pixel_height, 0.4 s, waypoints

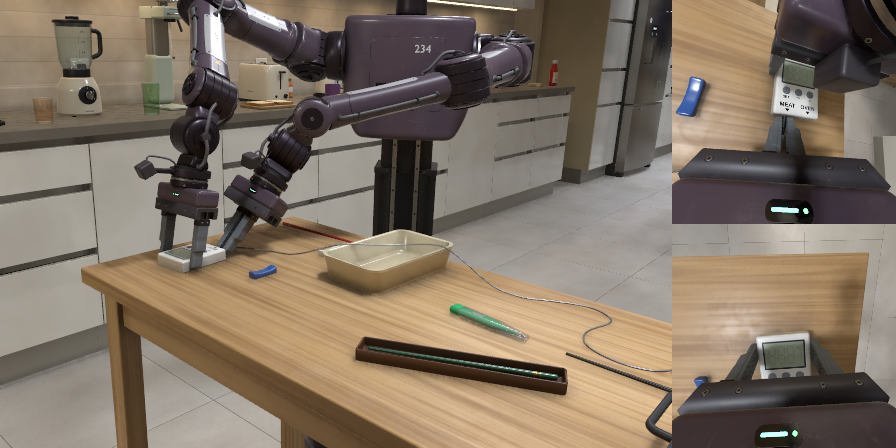R -261 361 1042, -12 98 -16, -78 0 63, 71. L -190 358 1100, -52 79 -33, -76 -25 60, 6. Base. Camera 381, 1 27 96, 100 -2 0

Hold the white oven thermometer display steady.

R179255018500500500527 L227244022499500500516 B500500500
